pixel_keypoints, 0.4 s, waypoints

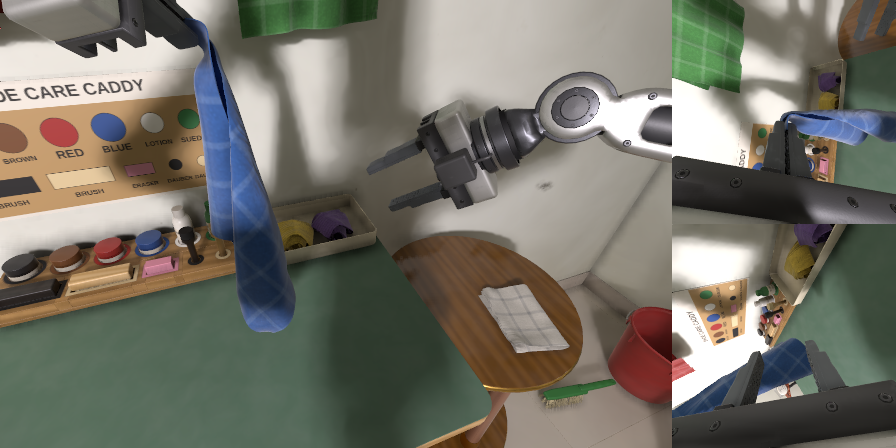R 70 -52 435, -77 28 58, 53 78 33, 50. L -135 -169 280, 16 -4 99, 10 99 3, 2. Base. Head -10 37. Camera 1266, 0 -80 -60

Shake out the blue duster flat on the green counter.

R642385500 L173086542349235502342197518 B500500500 E500500
